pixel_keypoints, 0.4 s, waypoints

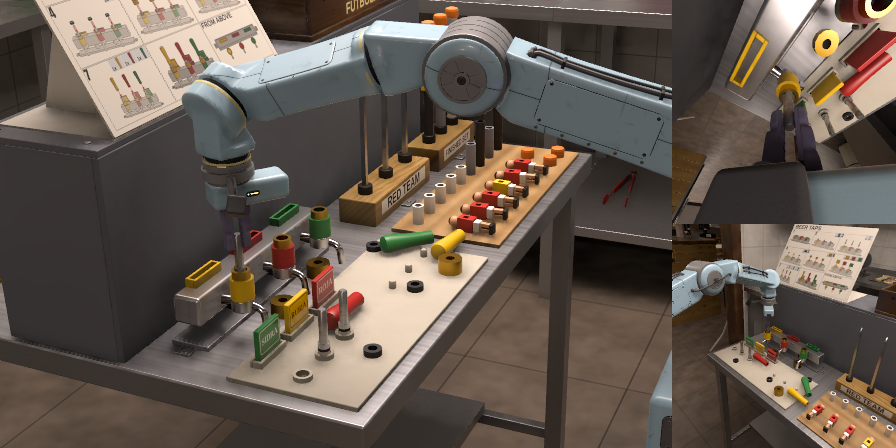R -138 21 1486, 4 92 40, 92 -19 35, 10. Base. Camera 741, -4 -92 -39

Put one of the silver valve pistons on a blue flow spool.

R390403502389530502407524501 B500500500
